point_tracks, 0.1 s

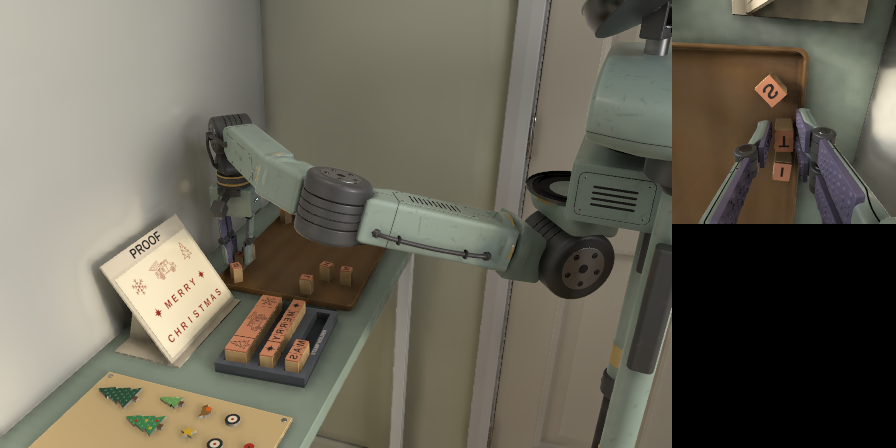R -191 58 1282, 0 91 42, -96 -12 25, 24. Base. Camera 633, 0 -91 -42
0: (234.4, 196.4, 1.231)
1: (248.6, 254.1, 1.276)
2: (228.0, 251.2, 1.287)
base: (0.000, 0.000, 0.000)

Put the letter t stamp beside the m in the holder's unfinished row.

0: (234.4, 196.5, 1.231)
1: (243.0, 253.4, 1.279)
2: (233.5, 252.0, 1.284)
